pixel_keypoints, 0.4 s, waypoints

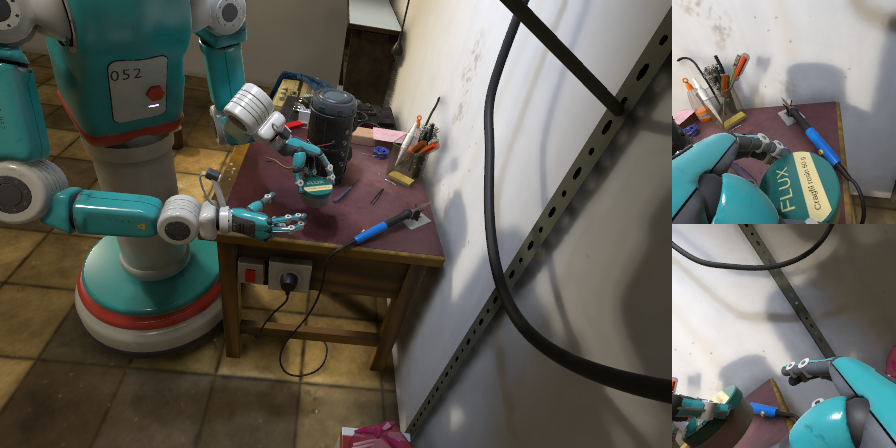R -81 -27 627, 69 -38 62, 71 53 -47, 63, tips 10 -8 81, 16 69 82, 4 70 83, -6 26 44, -14 26 39. L -35 -67 661, 23 96 17, -80 29 -52, 49, tips 11 -2 82, 15 -61 83, 3 -61 83, -6 -27 38, -14 -27 34. Camera 928, 14 -76 -64

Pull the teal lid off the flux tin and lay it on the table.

R399509526444448521476486523t500500500i500500500m500500500r500501501l501500501 L462337500466446506492435494t503465491i499520499m500519497r500500500l500500500
